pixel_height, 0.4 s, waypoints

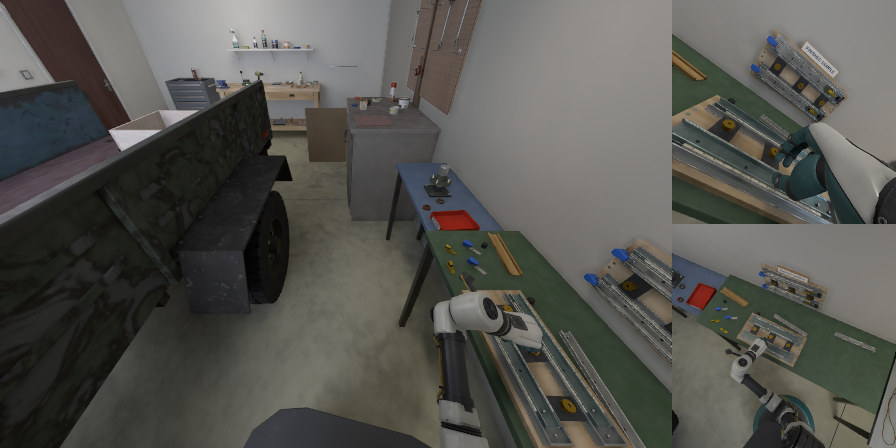R 463 608 262, 32 95 0, 94 -32 -6, 13, tips 15 33 125, 24 61 125, 6 61 126, -10 40 66, -21 39 59. Base. Camera 698, 0 64 77, 100 0 0

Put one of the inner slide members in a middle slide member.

R577356090500505523499t500500500i500500500m500499500r500500500l500500500 B500500500
